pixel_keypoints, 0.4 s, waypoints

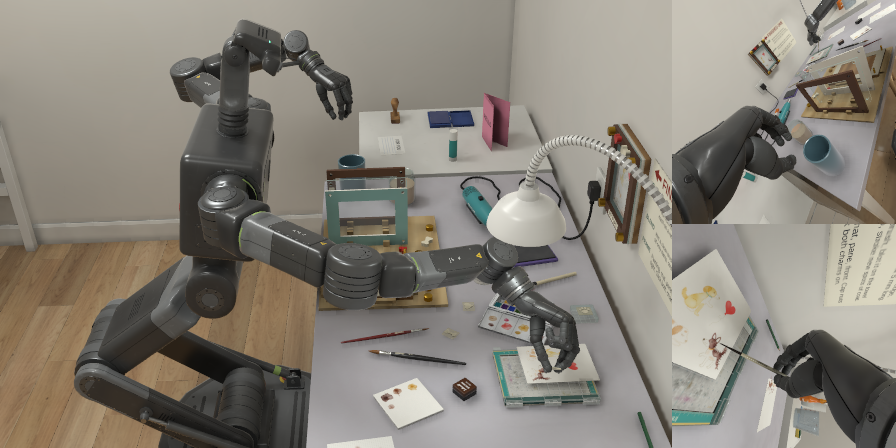R 401 260 1482, -2 98 -21, 98 -2 -20, 3, tips 15 36 125, 24 53 125, 6 55 125, -10 40 64, -21 39 58. L 5 -298 2187, 27 91 33, -68 -6 73, 22, tips 15 -28 124, 24 -65 125, 6 -65 125, -10 -41 66, -21 -39 60. Base. Camera 1117, -5 -85 -53

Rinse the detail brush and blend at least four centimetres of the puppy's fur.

R713611499710708499720708500t500502500i500499501m500499501r500500500l501500501 L489272500495336501507335498t500500500i500500500m500500500r500501500l499500500 B499500500
